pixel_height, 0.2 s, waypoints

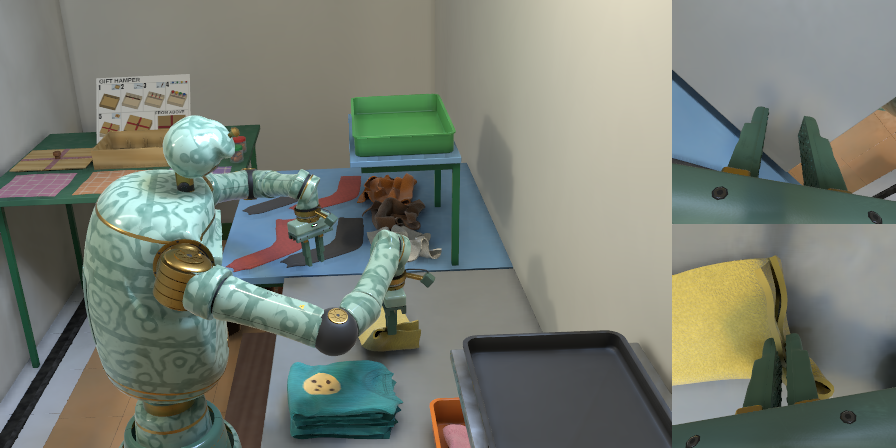R 81 954 1583, -1 100 9, 15 9 -98, 6. L -102 930 1912, 7 100 0, -83 6 -56, 27. Base. Camera 1027, -2 40 92, 100 5 0

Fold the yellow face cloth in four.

R388313095498500500501 L314258097 B500500500
